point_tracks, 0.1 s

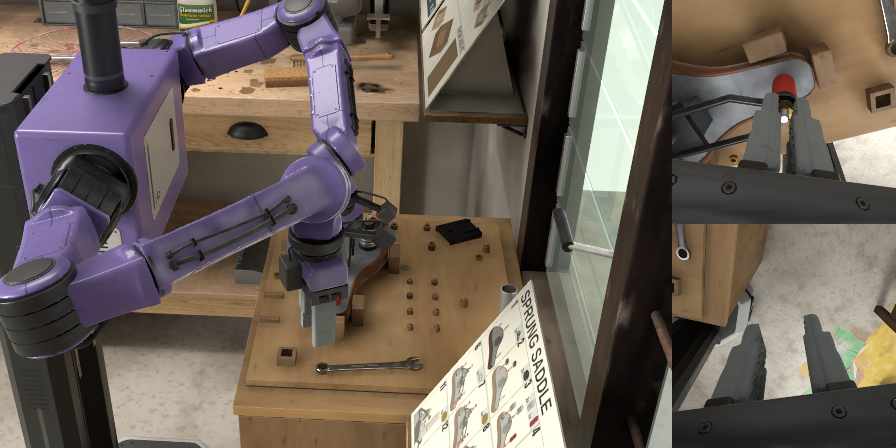R -24 135 1209, 0 85 53, 36 50 -79, 34. L -2 76 1523, -1 85 53, -53 44 -72, 12. Base. Camera 1793, 1 -85 -53
0: (315.7, 249.9, 1.146)
1: (309.5, 314.0, 1.231)
2: (323.6, 337.9, 1.188)
10: (334.5, 206.4, 1.460)
11: (328.7, 273.2, 1.512)
12: (339.0, 264.0, 1.535)
base: (0.000, 0.000, 0.000)

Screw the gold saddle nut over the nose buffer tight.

0: (315.8, 250.0, 1.146)
1: (309.6, 314.1, 1.231)
2: (323.6, 337.9, 1.188)
10: (334.6, 206.7, 1.460)
11: (330.5, 271.6, 1.516)
12: (337.3, 266.0, 1.530)
